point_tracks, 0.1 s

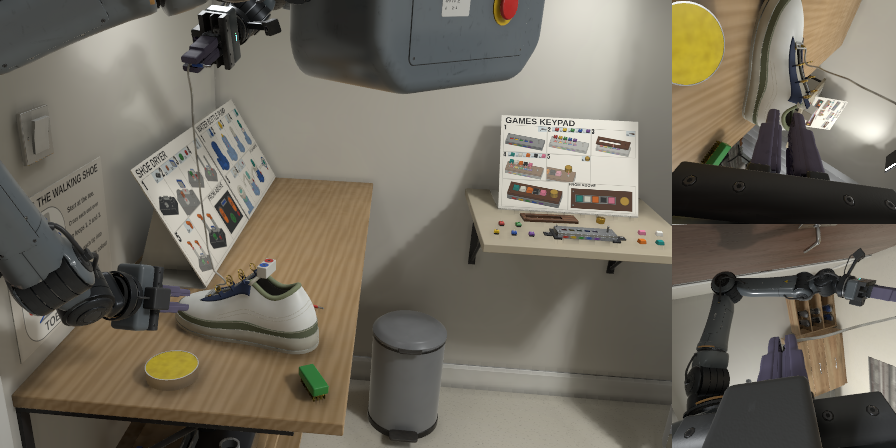R -234 -265 1033, -33 62 -71, 1 75 66, 5. L -256 123 1025, 39 15 91, 7 -99 13, 12. Base. Camera 648, 3 -93 -36
0: (225.3, 31.0, 1.118)
1: (190.8, 54.0, 1.025)
2: (193.2, 67.8, 1.041)
10: (126.0, 295.5, 0.916)
11: (178.3, 288.6, 1.027)
12: (176.3, 308.5, 1.023)
base: (0.000, 0.000, 0.000)

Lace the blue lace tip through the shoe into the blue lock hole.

0: (225.6, 17.0, 1.138)
1: (192.1, 40.3, 1.047)
2: (194.4, 52.7, 1.062)
